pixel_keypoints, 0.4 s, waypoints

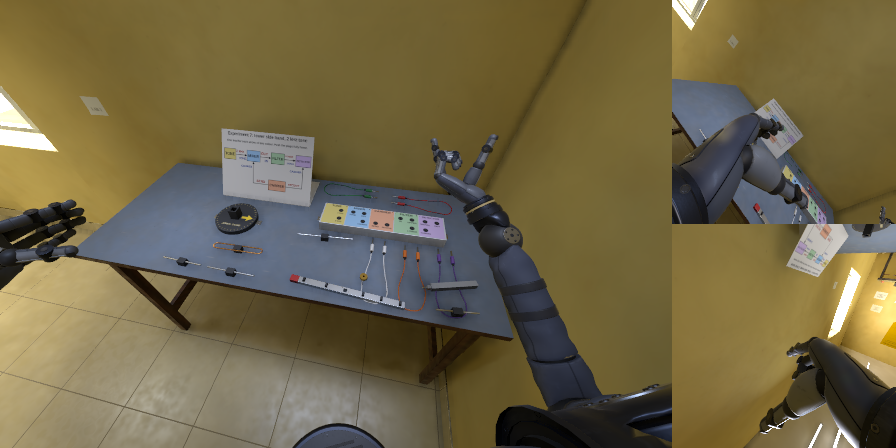R 271 -178 538, 9 -99 -14, -76 -16 64, 72, tips 15 -12 123, 15 105 124, 7 43 75, -10 40 66, -22 39 60. L -395 6 364, 79 -35 50, 61 54 -59, 96, tips 15 12 123, 21 -106 124, 4 -106 125, -13 -107 122, -28 -104 102. Base. Head -12 45. Camera 755, 0 -70 -71

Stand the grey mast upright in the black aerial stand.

R598513633637477751600459718t500500500i501500501m500500500r500500500l500500500 L120557500
